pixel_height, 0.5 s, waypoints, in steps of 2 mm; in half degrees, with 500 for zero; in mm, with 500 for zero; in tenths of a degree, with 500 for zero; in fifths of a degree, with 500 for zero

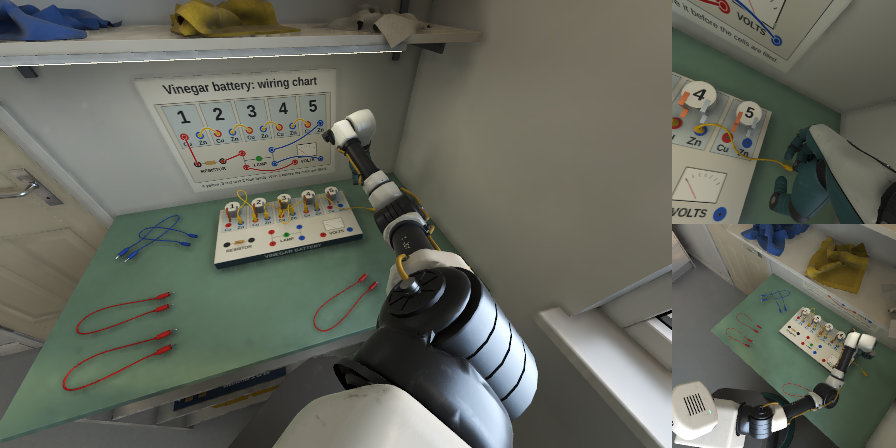R 76 484 669, 5 92 -40, 6 40 92, 14, tips 17 27 107, 18 67 108, 6 44 74, -10 40 66, -21 39 60. Base. Head -50 45. Camera 1483, 1 72 70, 100 -1 0

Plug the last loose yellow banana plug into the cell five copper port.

R364184497529579496499t500500500i500500500m500500500r500500500l500500500 B500500500
